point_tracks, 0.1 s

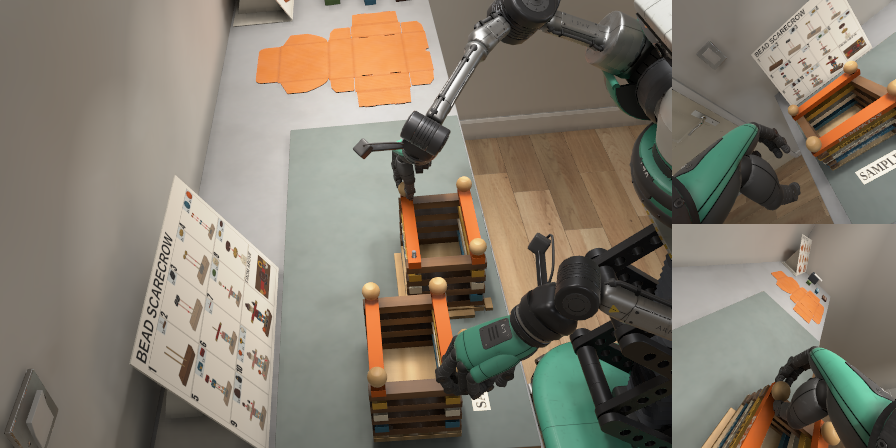R 133 -69 1368, 9 74 67, -13 -66 74, 21, tips 12 28 124, 24 63 125, 7 64 125, -10 41 57, -21 41 52. L 196 214 985, 10 73 68, 100 -9 -5, 44, tips 15 -17 125, 24 -76 125, 6 -77 125, -10 -40 66, -22 -39 59. Base. Camera 1886, -10 -74 -67
0: (403.4, 134.9, 1.288)
1: (407.0, 193.3, 1.353)
2: (402.8, 180.0, 1.383)
3: (0.012, 0.028, 0.124)
4: (0.024, 0.063, 0.125)
5: (0.007, 0.064, 0.125)
6: (-0.010, 0.041, 0.057)
7: (-0.021, 0.041, 0.052)
10: (481.8, 323.9, 0.904)
11: (501.6, 377.6, 0.984)
12: (454.5, 381.2, 0.987)
13: (0.015, -0.017, 0.125)
14: (0.024, -0.076, 0.125)
15: (0.006, -0.077, 0.125)
16: (-0.010, -0.040, 0.066)
17: (-0.022, -0.039, 0.059)
base: (0.000, 0.000, 0.000)

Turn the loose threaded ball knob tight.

0: (403.3, 134.7, 1.287)
1: (406.2, 190.7, 1.358)
2: (403.6, 182.3, 1.377)
3: (0.021, 0.052, 0.116)
4: (0.022, 0.051, 0.121)
5: (0.006, 0.053, 0.121)
6: (-0.011, 0.042, 0.057)
10: (481.7, 321.6, 0.906)
11: (501.3, 374.6, 0.987)
12: (454.5, 379.0, 0.989)
13: (0.015, -0.018, 0.125)
16: (-0.010, -0.040, 0.065)
17: (-0.021, -0.039, 0.059)
